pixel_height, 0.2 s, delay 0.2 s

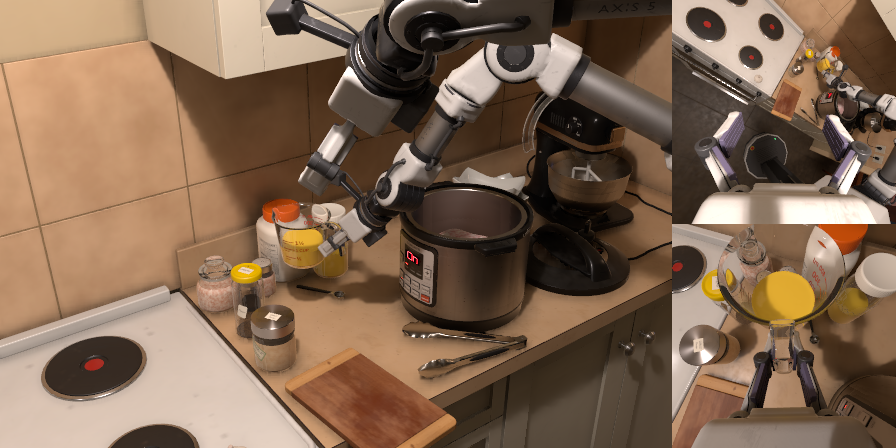R -30 710 1272, -58 71 39, 56 0 83, 13. L -6 265 670, -33 75 57, 45 -41 79, 96. Camera 888, -1 46 89, 100 3 0

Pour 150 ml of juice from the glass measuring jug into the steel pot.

R329243181501500502487 L336143625500500500500
